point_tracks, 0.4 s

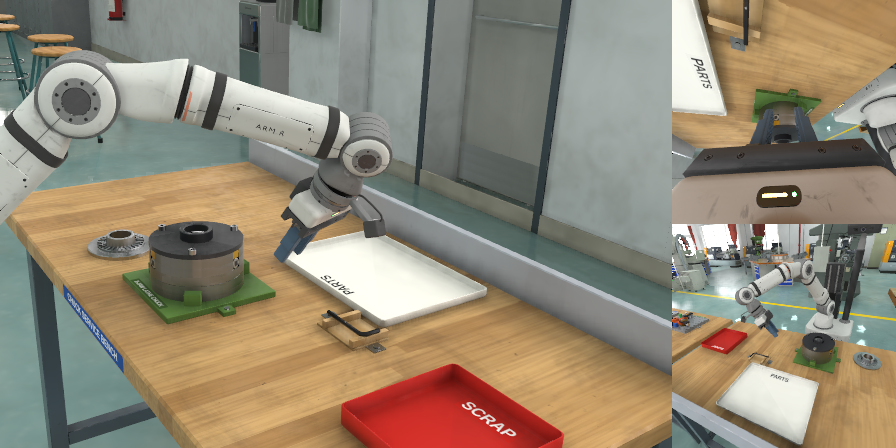R -69 38 1166, -49 66 57, -56 27 -79, 30. Camera 580, 4 -94 -35
0: (327.6, 195.0, 1.097)
1: (299.4, 243.3, 1.185)
2: (279.7, 253.0, 1.146)

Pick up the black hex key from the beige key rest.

0: (385.3, 250.1, 1.047)
1: (358.1, 284.0, 1.151)
2: (332.3, 292.0, 1.122)
